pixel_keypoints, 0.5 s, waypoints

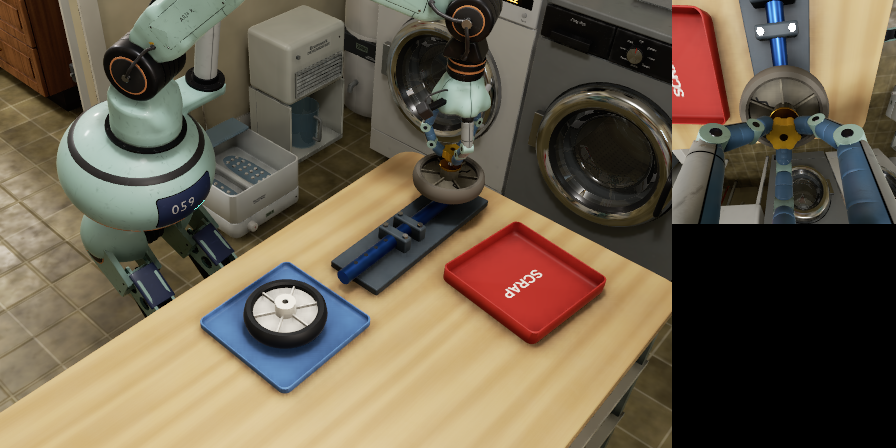R 200 -125 1272, -2 76 65, -21 -64 74, 23, tips 0 -21 145, 17 10 145, -16 9 145. Camera 861, 3 -76 -65

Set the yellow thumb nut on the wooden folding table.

R622282487615382492611368484t500514494i482490489m518491490
